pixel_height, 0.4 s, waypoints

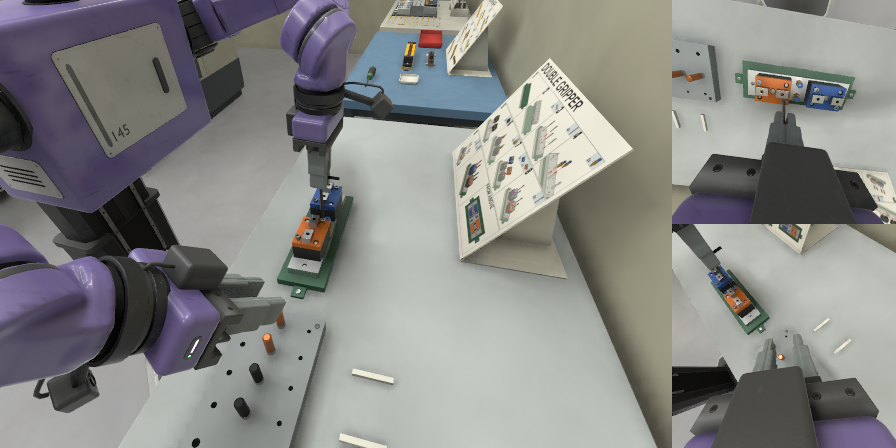R -82 284 188, 48 71 51, 72 1 -69, 26. L -28 300 436, -3 100 0, 28 1 96, 4. Base. Camera 471, 0 68 73, 100 0 0

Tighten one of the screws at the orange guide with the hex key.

R258299188 L319178171500374500496 B500500500
